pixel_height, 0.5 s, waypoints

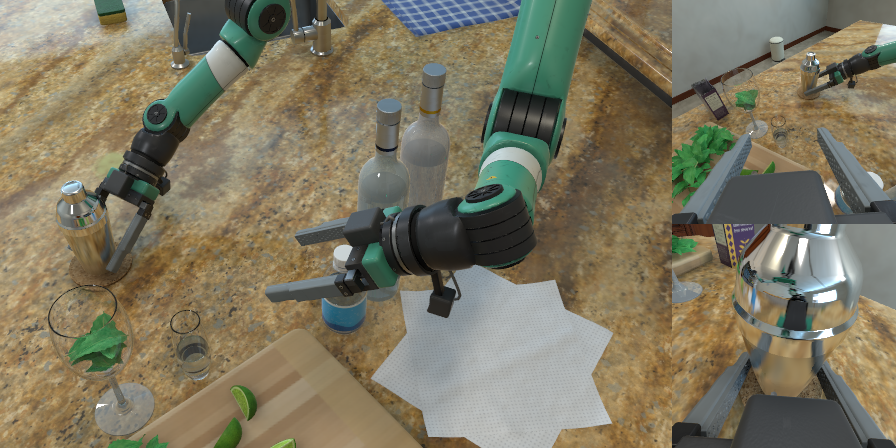R -385 814 733, -44 53 -72, -85 0 52, 74. L -48 578 506, -80 53 28, 33 0 94, 77. Base. Camera 845, 0 71 70, 100 0 0

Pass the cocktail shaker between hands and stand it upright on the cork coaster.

R103242038500500499506 B500500500
